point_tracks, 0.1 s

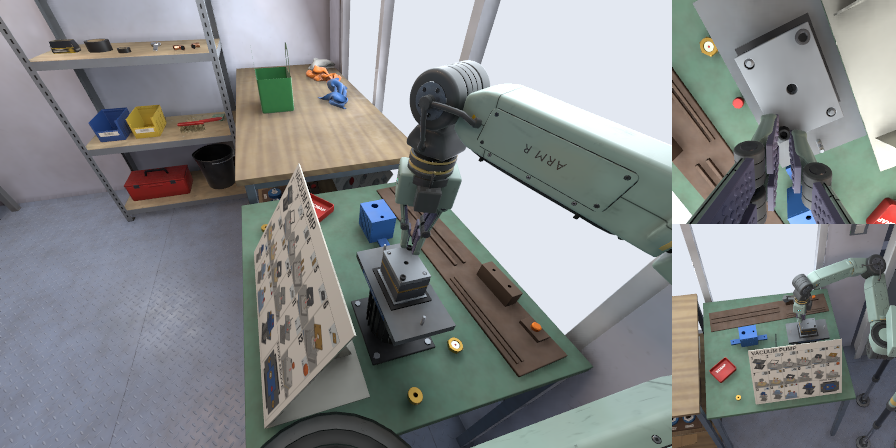R 135 27 499, 0 74 67, -98 -12 13, 8. Base. Head 0 42. Camera 586, 0 -74 -67
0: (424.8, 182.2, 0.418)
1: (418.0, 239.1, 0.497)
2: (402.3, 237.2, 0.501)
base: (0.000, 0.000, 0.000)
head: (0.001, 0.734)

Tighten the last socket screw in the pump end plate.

0: (426.8, 182.6, 0.418)
1: (416.9, 241.1, 0.493)
2: (407.0, 236.0, 0.503)
